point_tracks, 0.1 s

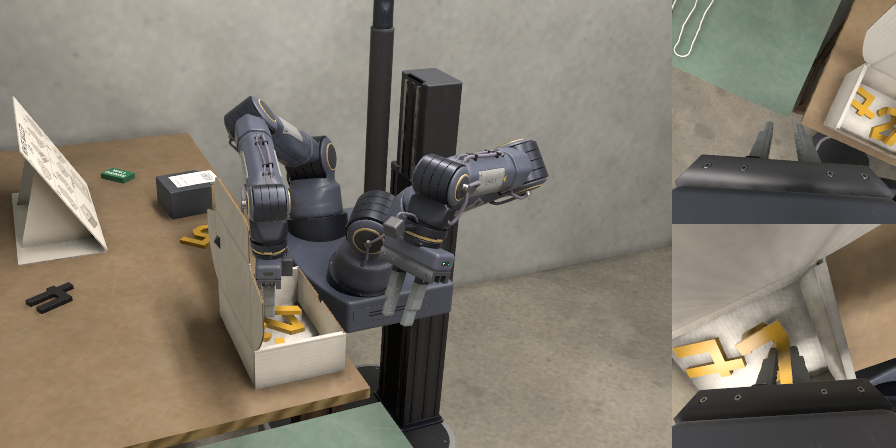R -130 162 1522, -3 90 44, -6 -44 90, 17. L 100 142 1247, -27 94 20, -67 -34 67, 30. Base. Camera 844, 2 -90 -43
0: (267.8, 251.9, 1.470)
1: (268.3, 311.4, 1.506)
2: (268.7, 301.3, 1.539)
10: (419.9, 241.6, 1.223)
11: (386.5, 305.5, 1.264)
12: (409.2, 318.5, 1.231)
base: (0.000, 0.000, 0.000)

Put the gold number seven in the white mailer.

0: (267.7, 258.5, 1.477)
1: (268.3, 315.3, 1.520)
2: (268.5, 309.8, 1.538)
10: (419.9, 241.6, 1.224)
11: (386.5, 305.6, 1.264)
12: (409.3, 318.5, 1.230)
